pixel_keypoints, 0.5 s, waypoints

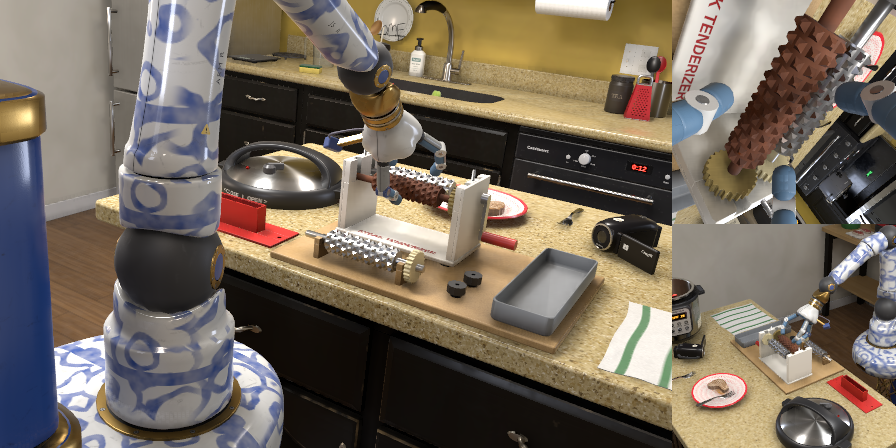R 115 -79 1115, 30 52 80, 44 -82 36, 72, tips 0 -44 147, 39 22 147, -38 22 147. Base. Camera 438, 8 -94 -34

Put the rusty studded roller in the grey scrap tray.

R556372518562470517583406515t500500500i500500500m500500500
